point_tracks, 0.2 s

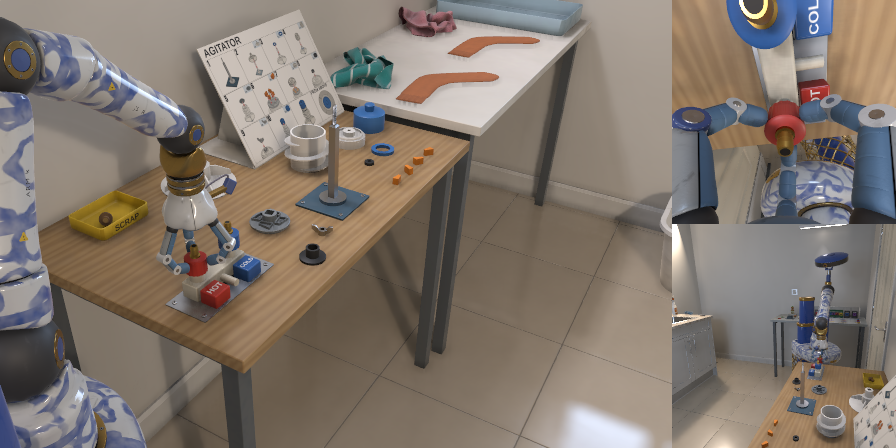R -242 67 1175, -1 84 54, 35 51 -79, 38, tips 0 -26 132, 26 10 133, -21 18 133. Base. Camera 751, 2 -85 -53
0: (187.6, 202.2, 1.110)
1: (191.5, 252.9, 1.198)
2: (198.0, 271.5, 1.152)
3: (0.000, -0.026, 0.132)
4: (0.026, 0.010, 0.133)
5: (-0.021, 0.018, 0.133)
base: (0.000, 0.000, 0.000)

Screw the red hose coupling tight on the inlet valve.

0: (186.9, 196.5, 1.105)
1: (190.0, 245.1, 1.199)
2: (198.4, 269.2, 1.139)
3: (0.000, -0.035, 0.138)
4: (0.035, 0.019, 0.140)
5: (-0.033, 0.021, 0.141)
